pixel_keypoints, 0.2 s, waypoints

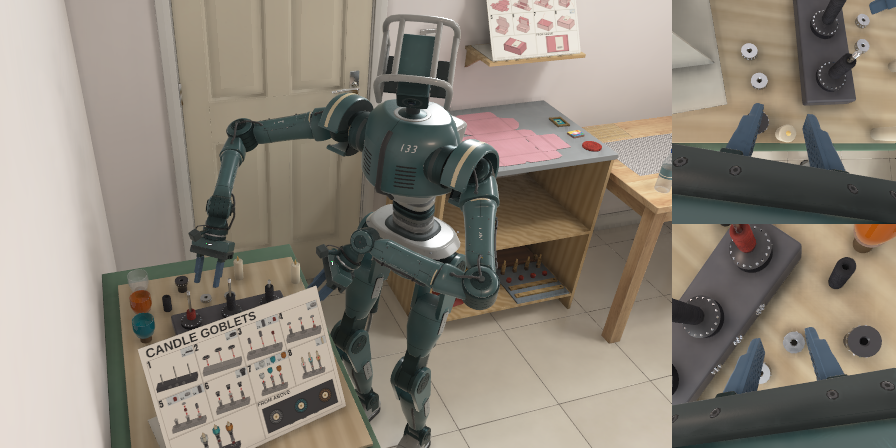R -359 158 1861, -19 98 11, -95 -21 25, 46. L -57 183 1740, -63 68 37, -14 -57 81, 45. Base. Camera 2115, 3 -83 -56

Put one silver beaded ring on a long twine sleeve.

R376522502380588502358580502 L506558500 B500500500
